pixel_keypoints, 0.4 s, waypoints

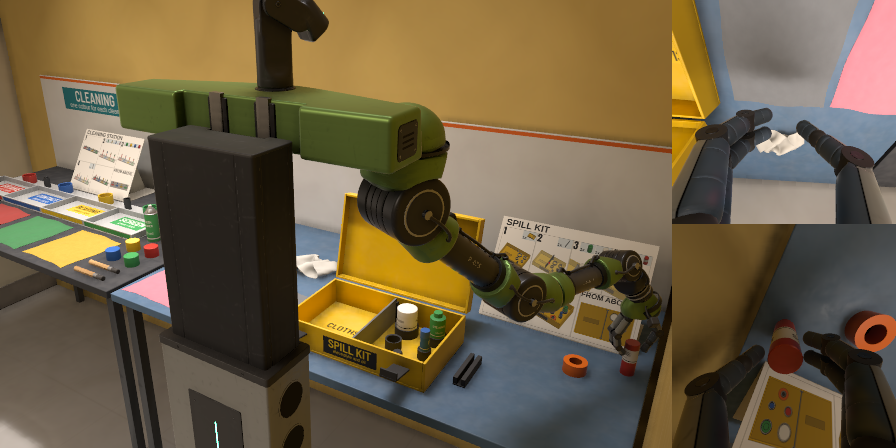R 733 303 1467, 1 93 37, -100 1 0, 42, tips 0 -30 145, 12 29 147, -12 29 146. L -227 35 1769, 10 86 51, -84 -20 50, 26, tips 0 22 146, 12 -21 147, -12 -21 147. Base. Camera 1736, -1 -93 -38

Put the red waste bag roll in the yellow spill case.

R802618500803681500784681500t500508500i500490500m500493500 L416464500416514501430518499t500500500i500500500m500500500 B500500500
